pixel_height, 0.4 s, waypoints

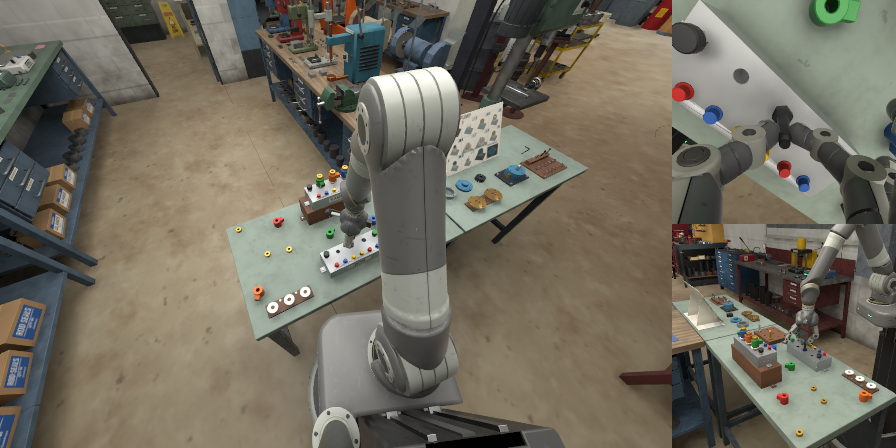R 63 756 483, 1 100 4, 35 -4 93, 6, tips 0 -16 175, 30 98 175, 0 13 178, -30 102 173. Base. Camera 866, 0 81 59, 100 0 0

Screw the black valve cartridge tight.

R351237112500604500494t500527486i500496501m500457473r500493503 B500500500
